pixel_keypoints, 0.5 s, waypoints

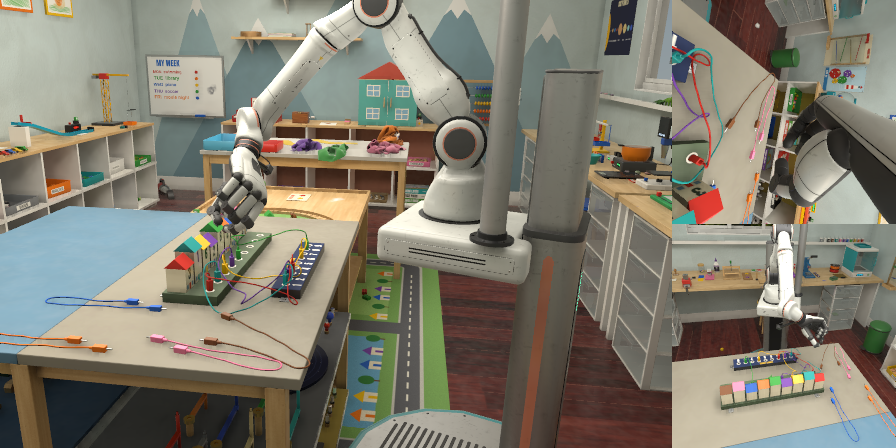R -269 10 1298, -62 77 -16, 63 36 -69, 8, tips 25 45 155, 25 89 157, 9 61 105, -14 57 94, -31 55 85. Base. Camera 1338, 2 -96 -28

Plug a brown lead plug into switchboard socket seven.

R409448478380516479388522490t500500500i499500500m500500500r500500500l500500500 B500500500
